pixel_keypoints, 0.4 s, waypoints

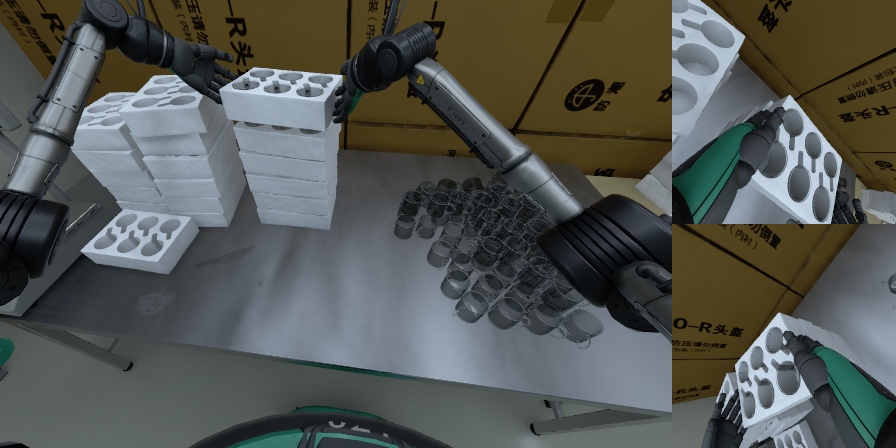R -51 -281 496, -93 -18 33, 35 -7 93, 29, tips 55 104 74, 27 143 98, 4 154 101, -18 144 99, -40 123 85. L -186 -314 533, 96 11 26, 24 17 -95, 30, tips 56 -104 74, 27 -144 96, 4 -154 101, -18 -145 98, -40 -122 86. Camera 626, 0 -68 -74

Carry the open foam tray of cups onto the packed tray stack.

R524283546461274539468285510t501500500i500497503m502474521r501496505l500500500 L359254544418269542420279513t500500500i500507508m501515514r502512511l500499499
